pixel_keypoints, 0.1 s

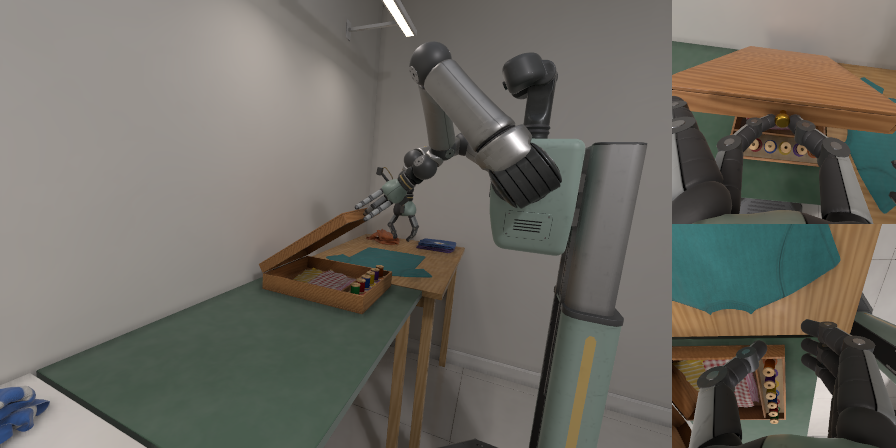R 274 49 1347, -5 99 16, 92 11 -38, 40, tips 0 -29 145, 23 28 147, 0 28 146, -23 28 147. L 114 -43 1122, -71 58 40, 40 -13 91, 11, tips 0 13 147, 23 -103 129, 0 -16 148, -23 -103 129. Base. Camera 437, 5 -99 -16

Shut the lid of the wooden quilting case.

R567473500557515501574518498t500500500i500500500m500500500r500499500 L561455497535486492534488501t500487495i500499499m500515494r500500500 B500500500
